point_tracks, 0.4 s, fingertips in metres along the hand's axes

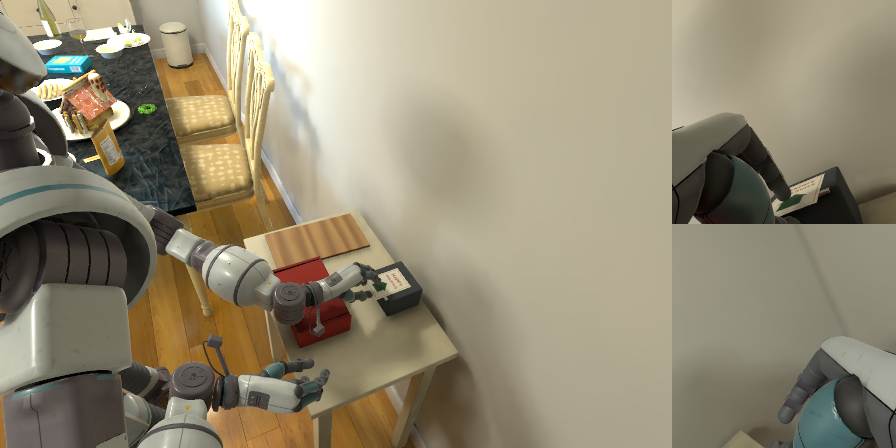R -46 315 890, 62 -10 78, 76 33 -56, 10, tips 22 36 153, 23 80 155, 9 54 93. L 101 180 1172, 66 28 70, -54 82 18, 9, tips 22 -36 153, 24 -77 155, 9 -55 93. Camera 1015, 3 -73 -69
0: (272.5, 392.9, 0.797)
1: (308.6, 365.8, 0.899)
2: (318.9, 373.2, 0.882)
3 thumb: (0.022, 0.036, 0.153)
4 index: (0.023, 0.080, 0.155)
5 middle: (0.009, 0.054, 0.093)
10: (343.5, 278.7, 1.087)
11: (367.8, 290.6, 1.174)
12: (373.6, 282.4, 1.169)
13 thumb: (0.022, -0.036, 0.153)
14 index: (0.024, -0.077, 0.155)
15 middle: (0.009, -0.055, 0.093)

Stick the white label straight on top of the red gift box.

0: (272.3, 393.0, 0.797)
1: (308.6, 365.9, 0.898)
2: (318.6, 373.1, 0.882)
10: (344.1, 278.2, 1.082)
11: (369.4, 289.0, 1.168)
12: (373.4, 283.3, 1.164)
13 thumb: (0.022, -0.042, 0.153)
14 index: (0.024, -0.072, 0.154)
15 middle: (0.009, -0.054, 0.092)
